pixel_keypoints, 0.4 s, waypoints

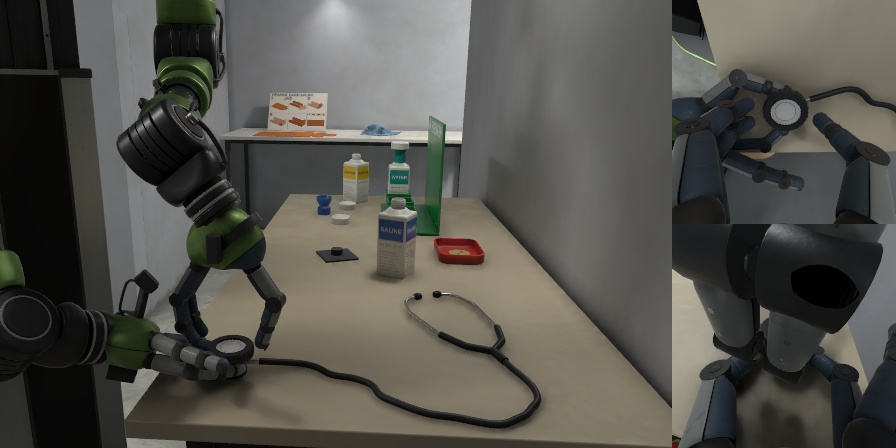R -130 162 660, 96 22 19, 21 -3 -98, 60, tips 0 -19 145, 12 104 128, -12 13 143. L -128 131 652, -2 97 25, 98 7 -17, 64, tips 0 41 145, 12 -40 146, -12 -40 147. Base. Camera 344, 1 -97 -25

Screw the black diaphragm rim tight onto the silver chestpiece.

R292672500392690490393707512t500518492i500500500m500479489 L389517496422644554361679435t500500500i500500500m500500500 B500500500
